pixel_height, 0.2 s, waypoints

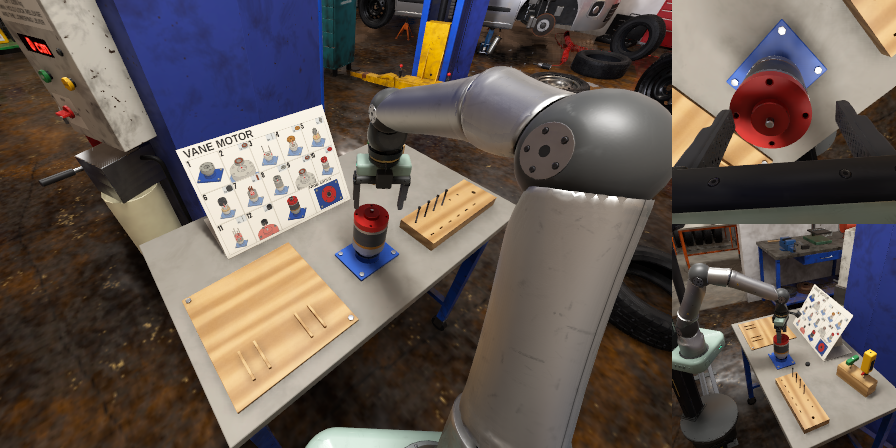R 99 471 537, 0 100 0, 100 0 -2, 91. Base. Head 2 45. Camera 645, 0 71 71, 100 0 0

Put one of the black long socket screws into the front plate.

R394194177500504500460 B500500500 E499500
